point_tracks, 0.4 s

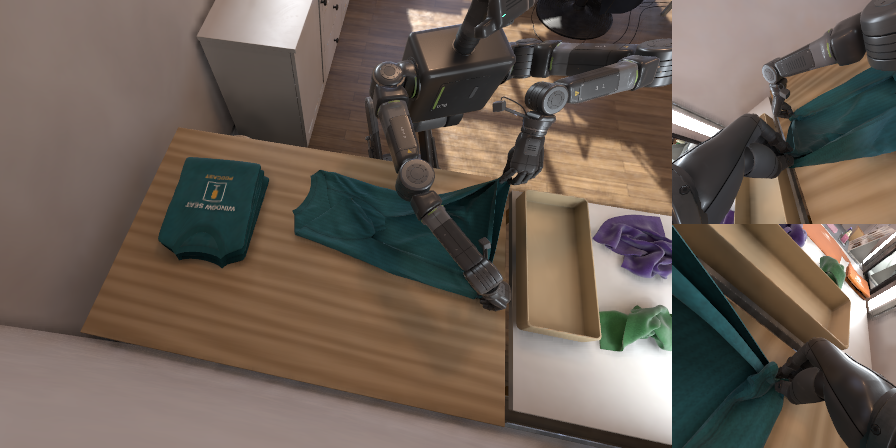R 447 211 1049, -12 37 92, 98 21 5, 0, tips 14 40 124, 22 51 126, 3 49 127, -13 47 121, -27 49 109. L 473 -129 962, 0 44 90, 18 -88 43, 0, tips 16 -42 125, 22 -53 126, 2 -47 125, -13 -47 121, -27 -49 109. Base. Camera 1070, -1 -40 -92
0: (504.3, 283.8, 0.938)
1: (478.5, 291.5, 1.048)
2: (484.8, 292.8, 1.049)
3: (0.014, 0.040, 0.124)
4: (0.022, 0.051, 0.126)
5: (0.003, 0.049, 0.127)
6: (-0.013, 0.047, 0.121)
7: (-0.027, 0.049, 0.109)
10: (525.7, 149.7, 0.854)
11: (504.3, 173.8, 0.966)
12: (504.6, 179.7, 0.958)
13: (0.016, -0.042, 0.125)
14: (0.022, -0.053, 0.126)
15: (0.002, -0.047, 0.125)
16: (-0.013, -0.047, 0.121)
17: (-0.027, -0.049, 0.109)
base: (0.000, 0.000, 0.000)

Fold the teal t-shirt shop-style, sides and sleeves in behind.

0: (504.3, 283.8, 0.939)
1: (478.5, 291.5, 1.049)
2: (484.8, 292.8, 1.049)
3: (0.020, 0.077, 0.105)
4: (0.019, 0.030, 0.116)
5: (0.005, 0.036, 0.120)
6: (-0.013, 0.047, 0.122)
10: (527.6, 150.1, 0.873)
11: (506.5, 173.6, 0.985)
12: (506.6, 179.4, 0.977)
13: (0.020, -0.078, 0.104)
14: (0.018, -0.028, 0.115)
15: (0.004, -0.039, 0.120)
base: (0.000, 0.000, 0.001)
